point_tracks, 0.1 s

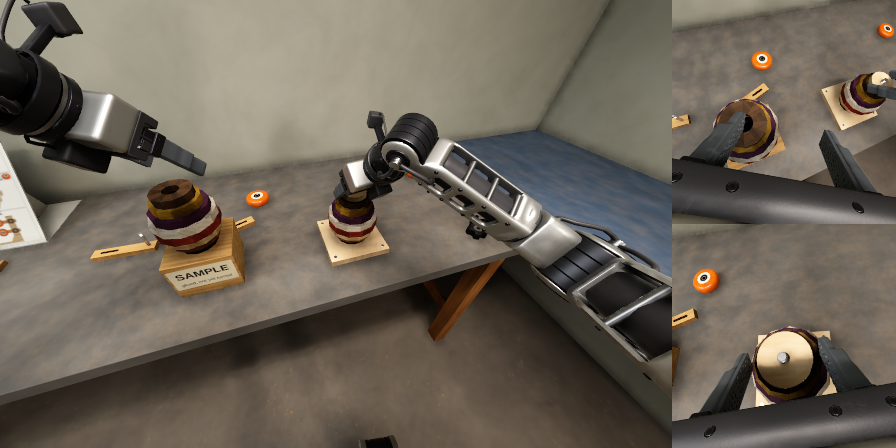R 41 -78 521, -28 16 95, 90 -30 32, 72. L -238 -89 335, 17 14 98, 96 18 -19, 82. Base. Head -6 43. Camera 460, 0 -73 -68
0: (378.3, 167.2, 0.408)
1: (334.9, 193.3, 0.507)
2: (371.2, 182.6, 0.536)
10: (56.4, 109.4, 0.217)
11: (198.3, 165.7, 0.325)
12: (139.0, 156.3, 0.344)
base: (0.000, 0.000, 0.000)
head: (-0.105, 0.750)

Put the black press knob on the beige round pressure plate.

0: (386.2, 164.7, 0.387)
1: (339.4, 192.5, 0.485)
2: (376.9, 181.5, 0.515)
10: (56.3, 109.4, 0.217)
11: (198.3, 165.7, 0.325)
12: (139.0, 156.3, 0.344)
